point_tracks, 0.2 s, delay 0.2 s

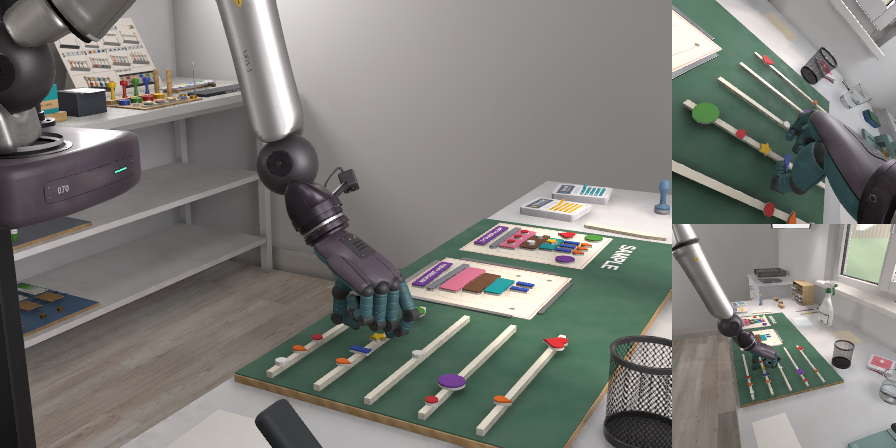R 45 139 1075, 0 96 28, 85 15 -50, 20, tips 16 22 107, 17 72 108, 7 43 74, -10 40 66, -22 40 59. Camera 1216, -1 -96 -28
0: (372.5, 242.7, 1.041)
1: (356.9, 331.5, 1.085)
2: (385.3, 338.5, 1.064)
3: (0.016, 0.022, 0.107)
4: (0.017, 0.072, 0.108)
5: (0.007, 0.043, 0.074)
6: (-0.010, 0.040, 0.066)
7: (-0.022, 0.040, 0.059)

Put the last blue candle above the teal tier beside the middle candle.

0: (359.1, 260.4, 1.031)
1: (345.3, 349.6, 1.075)
2: (373.6, 356.6, 1.054)
4: (0.016, 0.072, 0.108)
7: (-0.022, 0.039, 0.059)
